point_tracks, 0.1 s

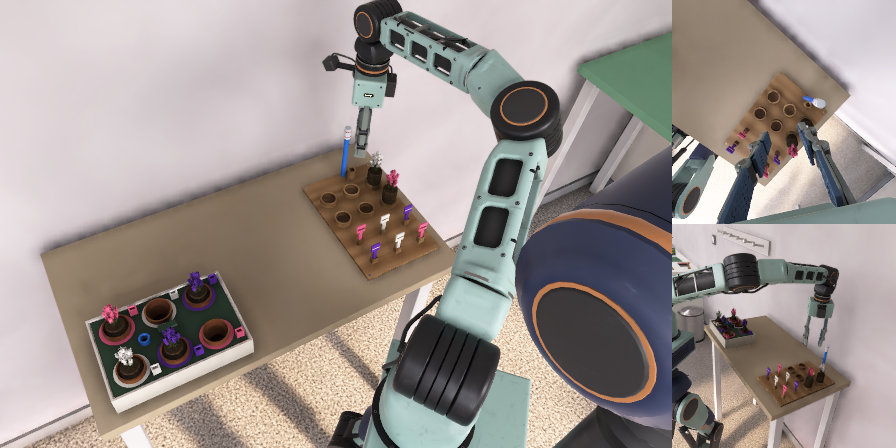R 54 -180 1219, -8 64 77, 8 -76 64, 48. Base. Camera 1018, 7 -63 -77
0: (366.9, 92.7, 1.127)
1: (359.3, 149.3, 1.197)
2: (361.1, 128.0, 1.241)
base: (0.000, 0.000, 0.000)

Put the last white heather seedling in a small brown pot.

0: (378.9, 91.5, 1.160)
1: (370.7, 146.5, 1.231)
2: (372.6, 125.7, 1.274)
